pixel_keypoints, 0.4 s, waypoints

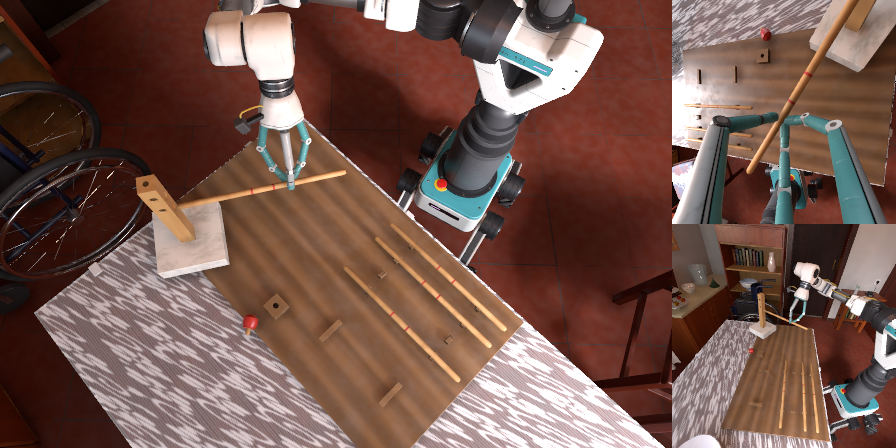R -93 -89 976, 3 69 72, -21 -70 68, 5, tips 0 -16 199, 4 4 199, -4 4 199. Base. Camera 1083, 0 -37 -93

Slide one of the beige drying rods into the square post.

R375379489389459488388444492t500513495i485490492m516489492 B500500500
